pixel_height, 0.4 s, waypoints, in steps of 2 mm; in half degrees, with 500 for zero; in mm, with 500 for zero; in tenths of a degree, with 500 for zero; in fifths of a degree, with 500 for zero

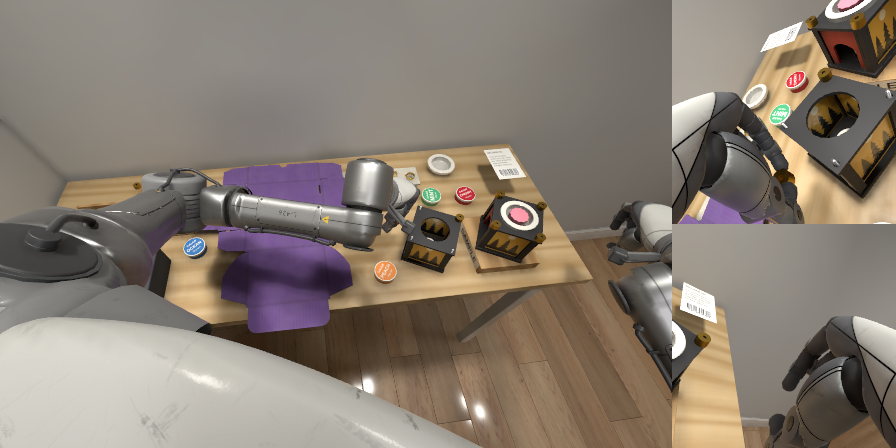R 536 518 316, 17 95 26, 38 -31 87, 14, tips 16 29 122, 18 72 124, 7 47 80, -11 43 71. L 136 584 399, 1 100 0, -67 0 -74, 4, tips 17 -36 122, 18 -65 123, 7 -48 68, -11 -46 60. Base. Head 24 56. Camera 1511, 0 83 56, 100 0 0

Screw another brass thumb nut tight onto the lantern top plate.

R611236496500500500499t500500500i500500500m500500500r500500500 L404225466500464501496t500491498i502508496m500500500r500501501 B500500500 E499500
